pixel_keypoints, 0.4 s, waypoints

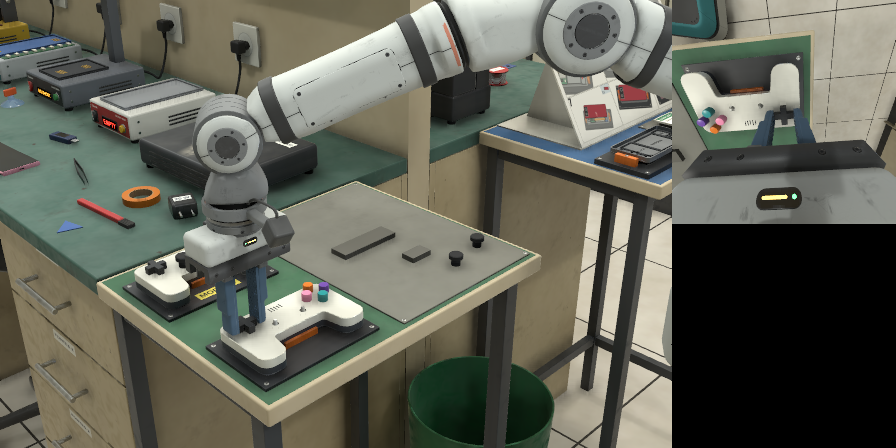R -106 107 977, 2 90 44, -74 31 -59, 27. Camera 569, -3 -90 -44

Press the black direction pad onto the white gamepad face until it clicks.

R401510505421638502395657507
